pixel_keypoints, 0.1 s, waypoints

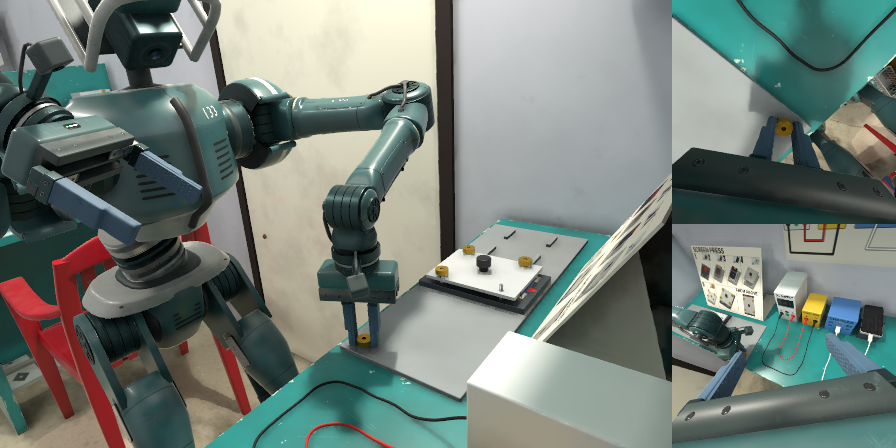R -170 -17 443, 85 53 4, -16 33 -93, 110. L 43 172 698, 10 93 35, -96 0 27, 22. Base. Camera 1234, -10 -93 -35

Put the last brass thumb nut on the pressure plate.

R218374500 L520525481516633480537635484 B500500500
